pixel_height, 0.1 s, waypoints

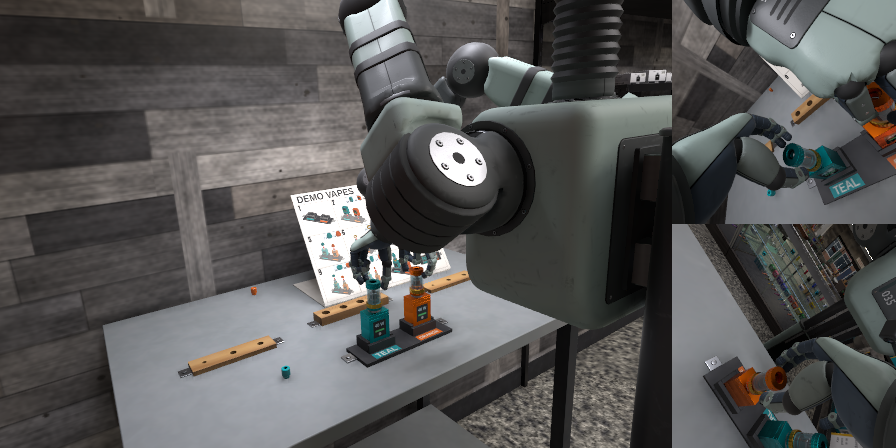R 144 309 832, -1 100 -1, 68 0 -73, 40, tips 12 13 105, 20 65 105, 5 66 105, -8 34 55. L 52 306 774, 0 100 0, 69 0 -73, 40, tips 13 -13 105, 20 -66 105, 6 -66 105, -8 -34 55. Base. Camera 451, -2 24 97, 100 7 0

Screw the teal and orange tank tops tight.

R415268142500500500495t500504500i500497500m500496500r500500499 L373281143500501500495t499496500i500504500m500503500r500500499 B500500500
